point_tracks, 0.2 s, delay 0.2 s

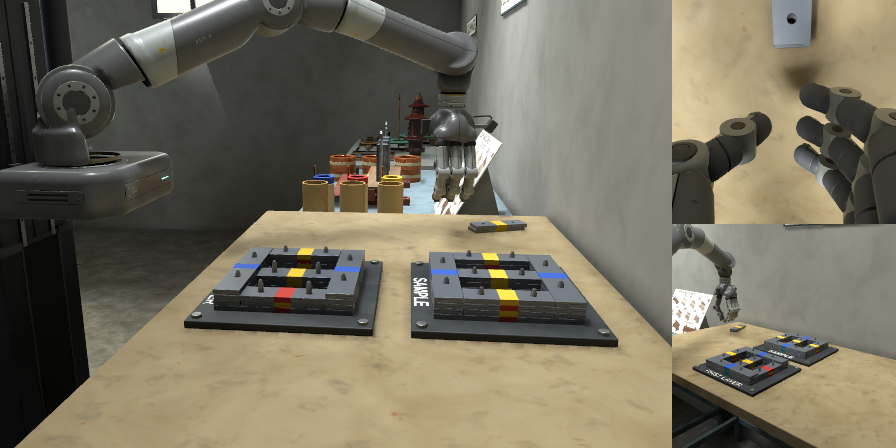R 245 -75 1307, -1 97 23, 12 23 -97, 21, tips 0 -23 176, 30 21 178, 0 21 178, -30 21 178. Base. Camera 334, -1 -97 -24
0: (449.9, 133.2, 1.279)
1: (444.1, 186.9, 1.327)
2: (449.7, 190.2, 1.288)
3: (0.000, -0.023, 0.176)
4: (0.030, 0.021, 0.178)
5: (0.000, 0.021, 0.178)
6: (-0.030, 0.021, 0.178)
base: (0.000, 0.000, 0.000)

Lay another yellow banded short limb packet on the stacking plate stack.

0: (459.0, 133.3, 1.302)
1: (452.4, 185.8, 1.351)
2: (460.2, 189.2, 1.311)
